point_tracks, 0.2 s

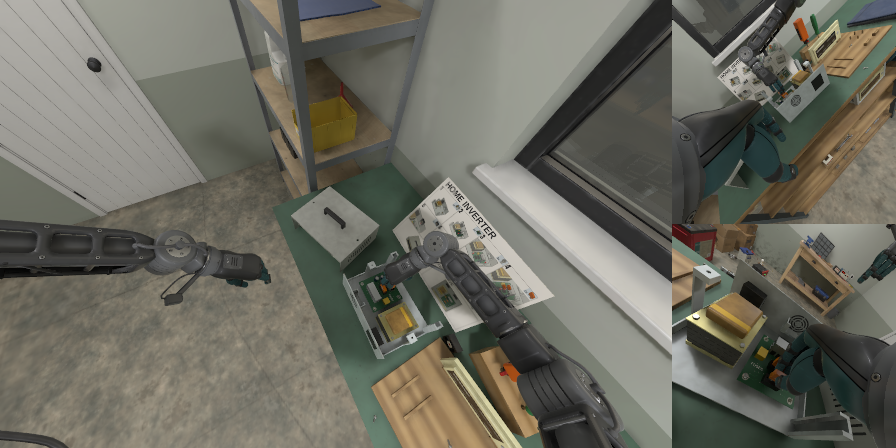R 191 199 758, -4 50 86, -93 30 -22, 3, tips 14 38 124, 23 56 125, 6 57 125, -10 43 56. L -215 156 599, 0 52 85, -99 13 -8, 26, tips 15 -18 124, 15 -76 125, 7 -43 74, -10 -40 66. Base. Head 11 59. Camera 825, 0 -52 -86
0: (402.1, 270.6, 0.654)
1: (394.6, 280.7, 0.760)
2: (388.6, 283.1, 0.755)
3: (0.014, 0.038, 0.124)
4: (0.023, 0.056, 0.125)
5: (0.006, 0.057, 0.125)
6: (-0.010, 0.043, 0.056)
10: (237.9, 265.4, 0.496)
11: (245.7, 282.8, 0.597)
12: (263.3, 280.2, 0.601)
13: (0.015, -0.018, 0.124)
14: (0.015, -0.076, 0.125)
15: (0.007, -0.043, 0.074)
16: (-0.010, -0.040, 0.066)
base: (0.000, 0.000, 0.000)
head: (0.199, 1.028)

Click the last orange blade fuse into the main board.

0: (401.5, 271.7, 0.660)
1: (393.7, 281.7, 0.766)
2: (388.6, 283.8, 0.761)
3: (0.020, 0.075, 0.104)
4: (0.020, 0.036, 0.116)
5: (0.004, 0.038, 0.114)
10: (237.8, 265.5, 0.496)
11: (245.7, 282.9, 0.597)
12: (263.3, 280.3, 0.601)
16: (-0.010, -0.041, 0.065)
head: (0.200, 1.028)
